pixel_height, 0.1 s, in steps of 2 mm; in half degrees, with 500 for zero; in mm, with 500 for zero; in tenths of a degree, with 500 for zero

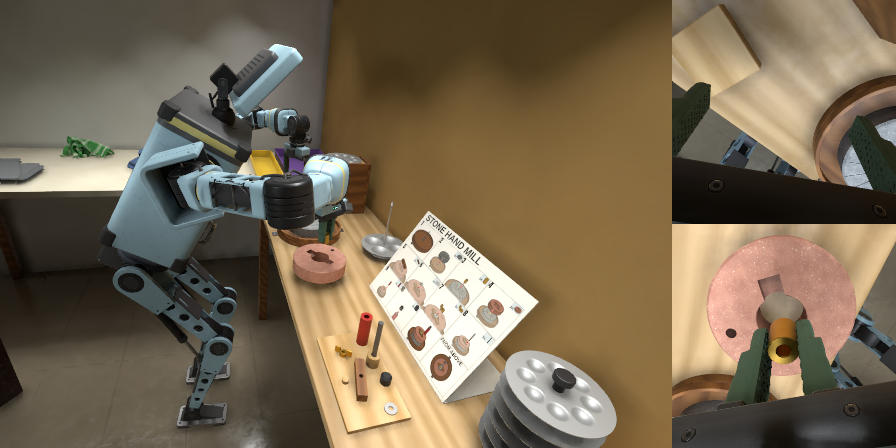R 26 523 938, 0 100 0, -67 -1 -74, 21. L -118 511 1450, 0 100 0, 74 0 -67, 110. Base. Camera 1476, 5 45 89, 99 -11 0

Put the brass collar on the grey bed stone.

R321225480501500500479 L295172483500500500500 B500500500
